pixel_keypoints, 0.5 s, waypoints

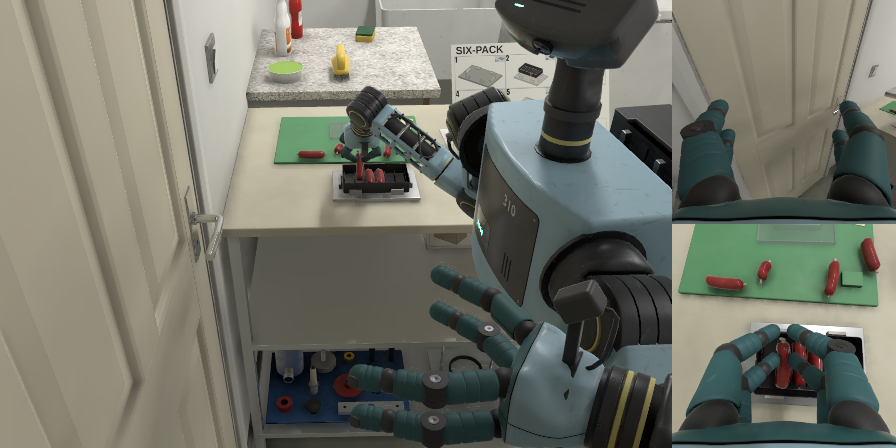R 57 -176 1529, -4 31 95, 100 -6 6, 6, tips 19 -11 131, 19 11 131, -19 11 131, -19 -12 131. L 57 89 475, -85 -23 47, 52 -45 73, 112, tips 19 66 131, 19 -66 131, -19 -66 131, -19 66 131. Base. Camera 817, -1 -82 -57

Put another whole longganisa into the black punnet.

R526374511516408509529407510t500496500i500505500m500501499r500500498 L736761499 B500500500
